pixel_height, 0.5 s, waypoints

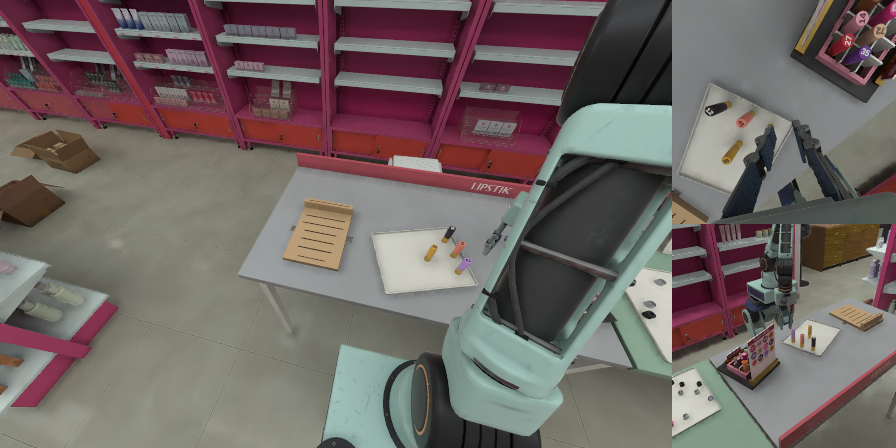R 444 535 339, 1 100 0, 75 -1 -67, 31. Base. Camera 672, 0 77 64, 100 0 0

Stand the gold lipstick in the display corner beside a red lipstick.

R437240116501500501500
